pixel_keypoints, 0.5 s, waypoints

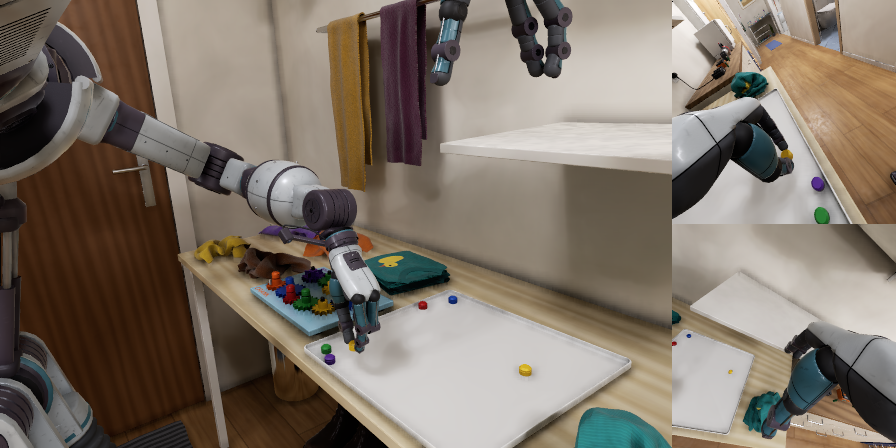R 182 -182 580, 8 96 27, 92 -17 35, 119, tips 21 -14 152, 30 130 154, 6 130 155. L 34 211 928, 2 97 23, -52 -18 83, 5, tips 21 -40 153, 24 -77 155, 8 -54 84. Camera 518, -8 -96 -26

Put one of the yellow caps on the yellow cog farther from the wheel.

R655115502604269502701257502t500500500i500500500 L497534624495615616499620623t501495498i500504499m500499499
